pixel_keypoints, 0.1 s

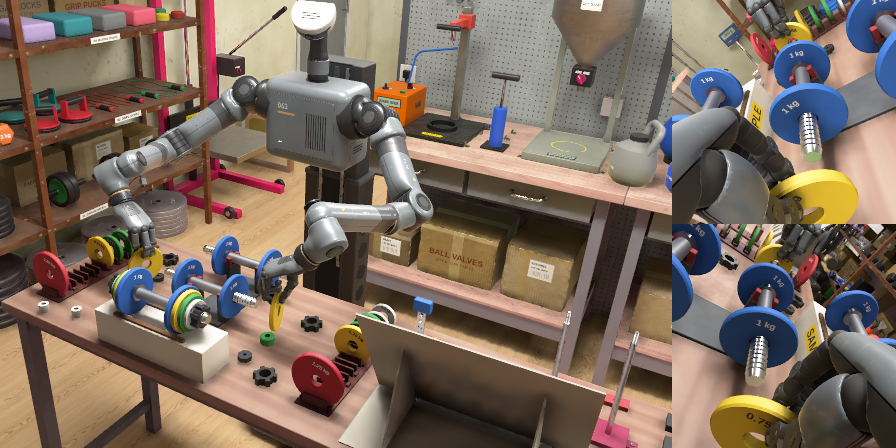R -508 72 1746, 2 93 38, 69 26 -68, 6, tips 16 34 123, 24 57 125, 6 57 124, -13 42 57. L -142 175 1573, -14 88 45, 97 21 -11, 6, tips 16 -35 123, 24 -57 125, 6 -57 124, -13 -42 57. Base. Camera 972, 5 -90 -43

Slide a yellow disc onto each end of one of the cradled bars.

R309477496313538495317540499t506535482i498481491m500484490r500499500 L441539505440604506432600507t505465482i499519491m500517490r500501500 B500500500
